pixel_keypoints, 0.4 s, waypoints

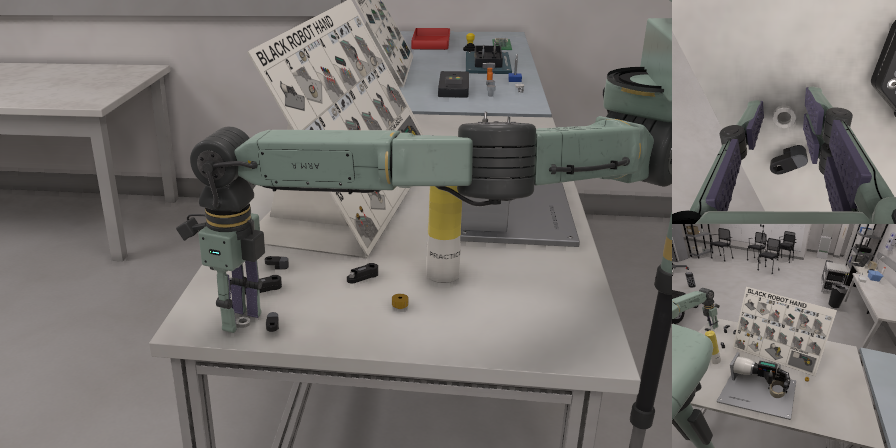R -147 131 1113, 2 90 43, 41 -40 82, 38. Base. Camera 609, -2 -90 -43

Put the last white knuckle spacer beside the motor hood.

R395522500398634514405624486 B500500500
